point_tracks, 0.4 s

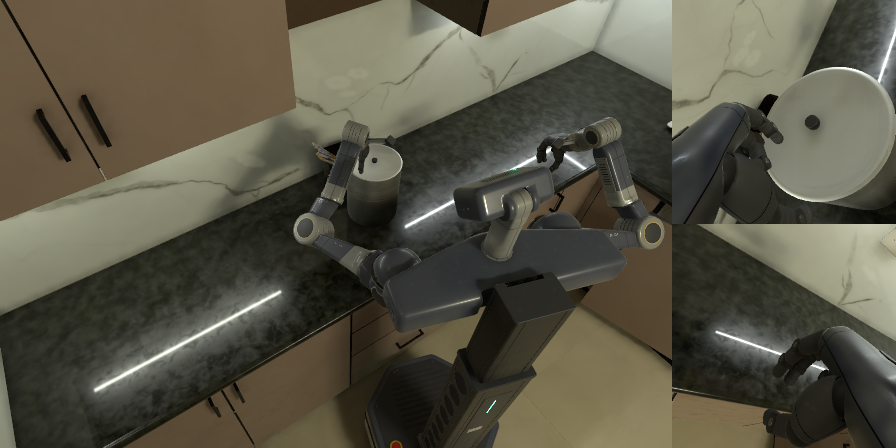R 670 -191 1425, 2 64 77, -26 -74 62, 32, tips 15 23 124, 24 71 126, 7 70 125, -10 40 66, -21 39 59. L 90 -210 1510, 2 64 77, -13 77 -63, 47, tips 15 -4 123, 15 -89 124, 7 -43 74, -10 -40 66, -22 -39 60. Base. Camera 1321, -2 -64 -77
0: (559.8, 132.7, 1.333)
1: (550.6, 168.3, 1.408)
2: (541.5, 157.5, 1.441)
3: (0.015, 0.023, 0.124)
4: (0.024, 0.071, 0.126)
5: (0.007, 0.070, 0.125)
6: (-0.010, 0.040, 0.066)
7: (-0.021, 0.039, 0.059)
10: (362.7, 132.4, 1.417)
11: (360.7, 167.5, 1.489)
12: (362.6, 154.0, 1.531)
13: (0.015, -0.004, 0.123)
14: (0.015, -0.089, 0.124)
15: (0.007, -0.043, 0.074)
16: (-0.010, -0.040, 0.066)
17: (-0.022, -0.039, 0.060)
base: (0.000, 0.000, 0.000)

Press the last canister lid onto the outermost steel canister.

0: (559.4, 132.6, 1.334)
1: (550.3, 168.2, 1.410)
2: (541.1, 157.4, 1.443)
7: (-0.021, 0.039, 0.060)
10: (345.4, 142.3, 1.359)
11: (344.2, 178.5, 1.429)
12: (346.6, 164.2, 1.472)
13: (0.015, -0.005, 0.123)
14: (0.015, -0.090, 0.124)
15: (0.007, -0.044, 0.073)
